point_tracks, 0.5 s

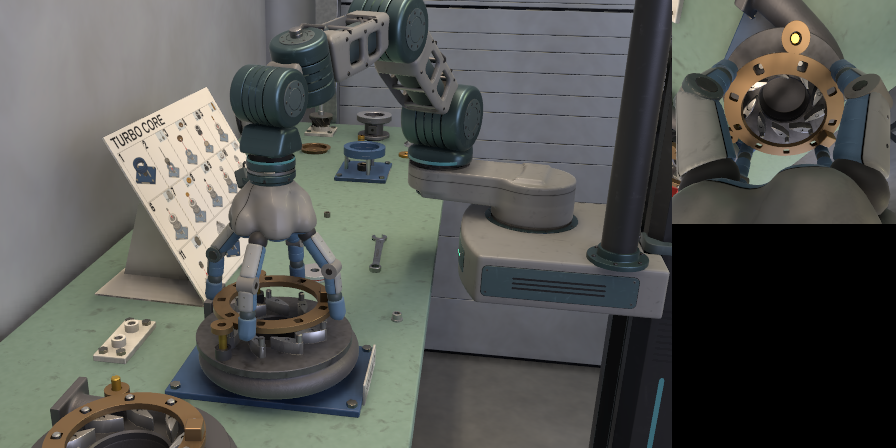R -80 95 996, -1 94 34, 95 11 -29, 151, tips 0 -85 158, 85 0 158, 0 85 159, -85 0 158. Base. Camera 555, 1 -94 -35
0: (271.1, 208.5, 0.955)
1: (212.9, 287.5, 1.021)
2: (336.3, 306.0, 0.972)
3: (0.000, -0.085, 0.158)
4: (0.085, 0.000, 0.158)
5: (0.000, 0.085, 0.159)
6: (-0.085, 0.000, 0.158)
base: (0.000, 0.000, 0.000)

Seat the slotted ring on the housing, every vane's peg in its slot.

0: (271.8, 218.4, 0.959)
1: (218.9, 297.2, 1.023)
2: (331.2, 314.5, 0.978)
3: (0.000, -0.075, 0.160)
4: (0.068, 0.000, 0.161)
5: (0.001, 0.070, 0.162)
6: (-0.068, 0.000, 0.161)
